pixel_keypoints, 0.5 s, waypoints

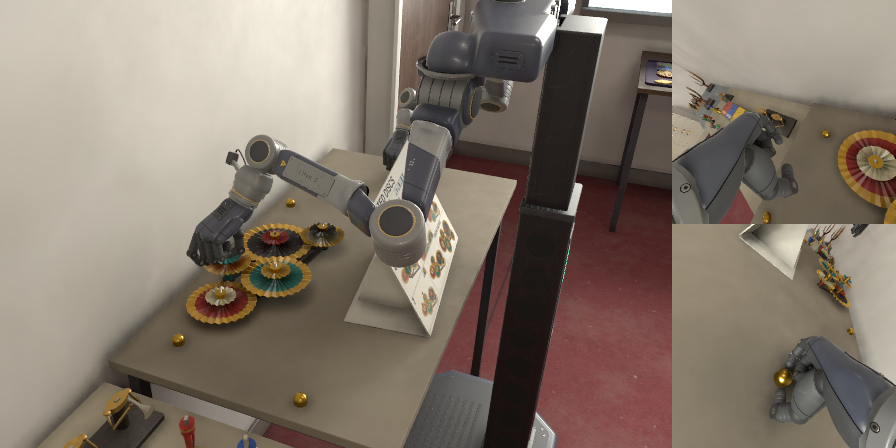R 203 -149 2112, 0 86 50, -44 45 -78, 22, tips 16 21 107, 17 73 108, 6 44 74, -10 40 66, -22 39 59. L -228 76 1320, 1 86 50, 83 -28 48, 19, tips 16 -23 107, 17 -71 108, 6 -43 74, -10 -40 66, -21 -39 59. Base. Camera 1735, 0 -86 -50

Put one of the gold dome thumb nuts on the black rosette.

R565375500565426496562430504t501505499i500491498m500500499r500500499l500500500 L377477500393552501372562499t500500500i500499500m500499499r500500500l501500499 B500501500
